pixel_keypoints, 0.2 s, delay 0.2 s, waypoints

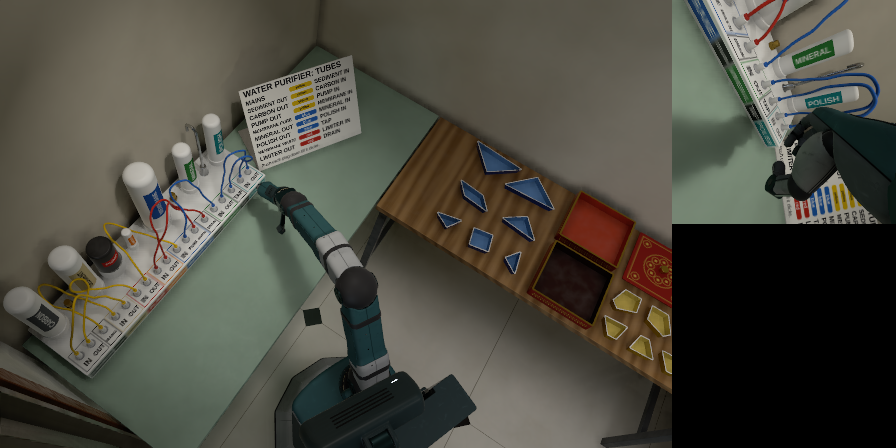R -194 -90 1659, 13 5 99, -84 -52 13, 16, tips 17 26 106, 17 68 107, 6 44 74. Base. Camera 1580, 11 -45 -89

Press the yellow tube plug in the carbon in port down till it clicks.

R440477467453488470442474469t500499500i500500500m500500500 B500500500
